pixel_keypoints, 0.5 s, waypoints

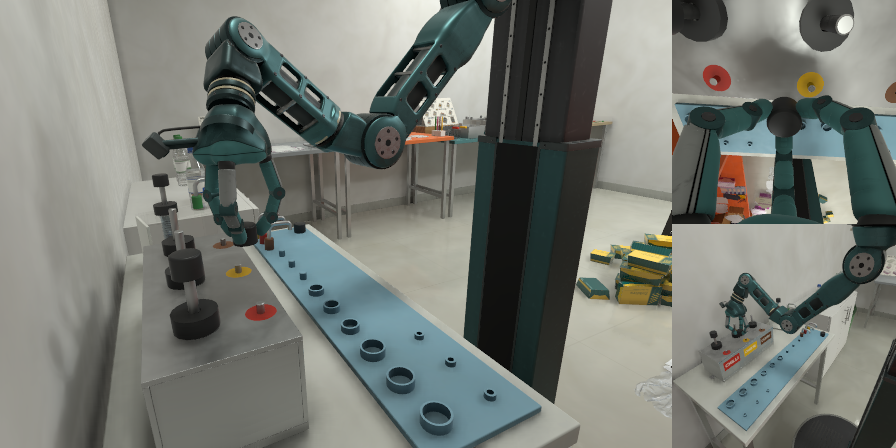R -127 6 530, 4 95 31, 1 -31 95, 27, tips 0 -21 152, 19 11 152, -20 11 152. Base. Camera 376, -4 -95 -31

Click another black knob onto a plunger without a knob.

R332316475341460490351452465t500513494i484490492m517490490 B500500500
